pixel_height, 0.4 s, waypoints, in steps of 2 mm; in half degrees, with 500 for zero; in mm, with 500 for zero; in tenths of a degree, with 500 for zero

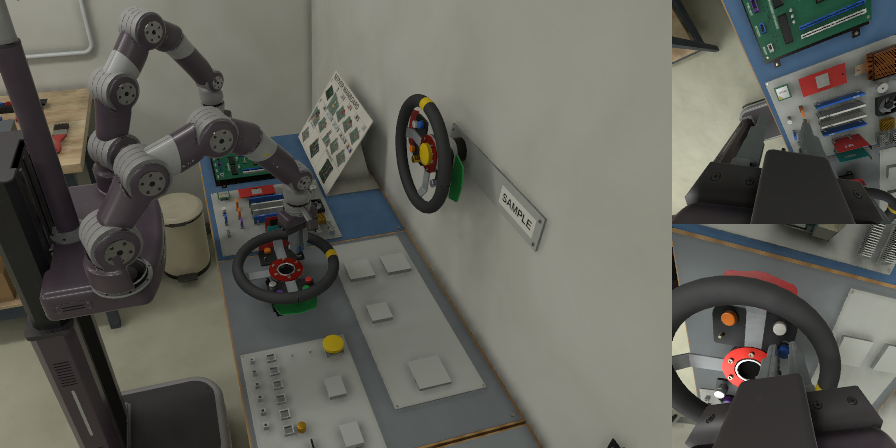R -82 974 1164, 0 100 0, 78 0 63, 16. L -349 888 1535, 1 100 0, 97 -1 -24, 46. Base. Camera 1951, 1 61 79, 100 -2 0

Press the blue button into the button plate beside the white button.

R298245488500499499484 L217146531500500500500 B500500500
